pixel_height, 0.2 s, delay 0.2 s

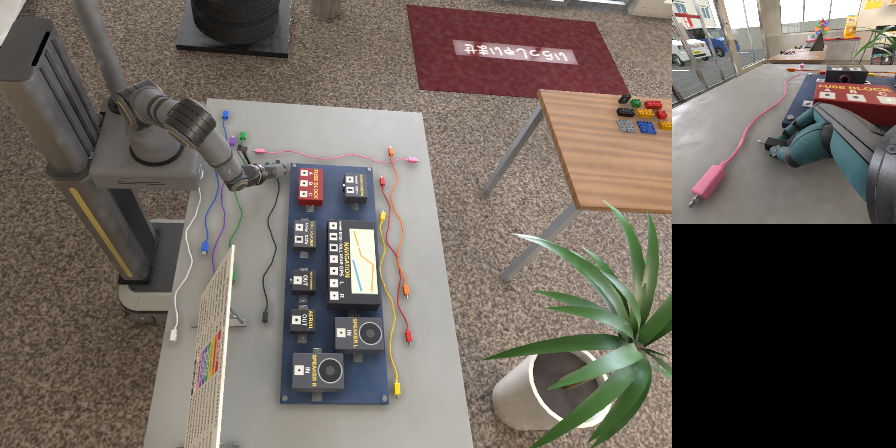R -65 1173 920, 1 67 74, 100 0 -2, 0, tips 13 31 104, 13 51 105, 6 37 57. Base. Camera 1184, 9 85 52, 99 -11 0

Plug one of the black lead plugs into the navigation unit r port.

R279156071497500495499t503525488i505476488m500501496 B500500500
